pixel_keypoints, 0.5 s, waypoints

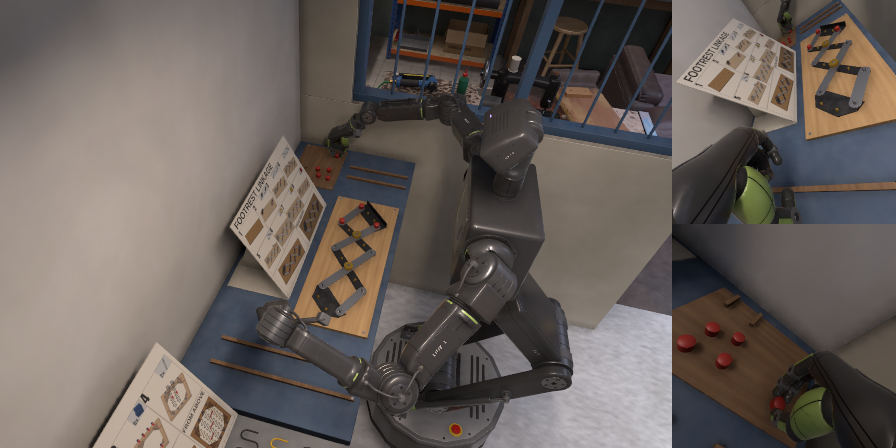R 5 -274 1847, -4 70 71, -97 -20 14, 11, tips 15 33 125, 24 60 126, 6 59 126, -10 41 65, -21 39 59. L -132 267 1174, -4 70 71, 17 71 -69, 18, tips 17 -24 106, 17 -70 108, 6 -43 74, -10 -40 66, -21 -39 60. Base. Camera 1950, 4 -70 -71

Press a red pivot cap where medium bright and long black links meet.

R499339474500380475496379474t501510497i499494498m500495498r500500495l501501496 L444617500447671498445648502t500501500i500499500m500500500r500500500l500500500 B500500500
